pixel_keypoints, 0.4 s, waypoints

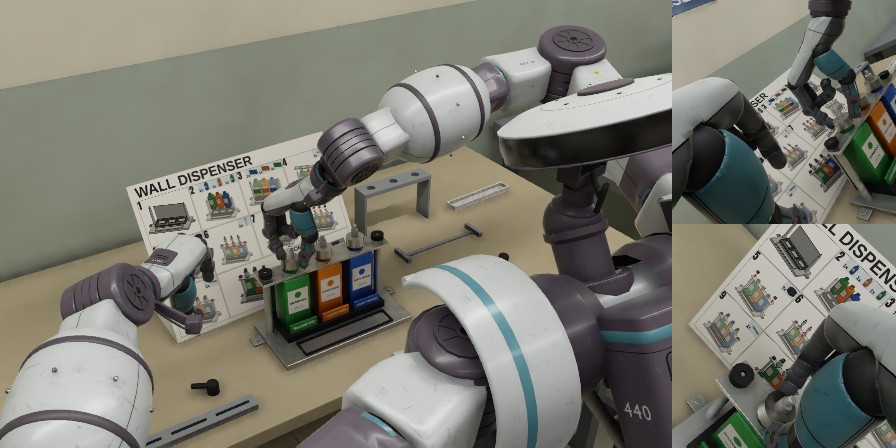R -80 54 1273, 2 86 51, -81 -29 51, 14, tips 21 34 153, 23 82 155, 9 55 85. L -208 106 1100, 11 49 87, -17 87 -47, 27, tips 22 -25 153, 22 -91 155, 8 -54 92. Base. Camera 1671, -2 -85 -52

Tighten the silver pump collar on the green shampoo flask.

R452458497457550498454541498t502511497i501489498m500500495 L341550500361619501368582499t500500500i500500500m500500500 B500500500
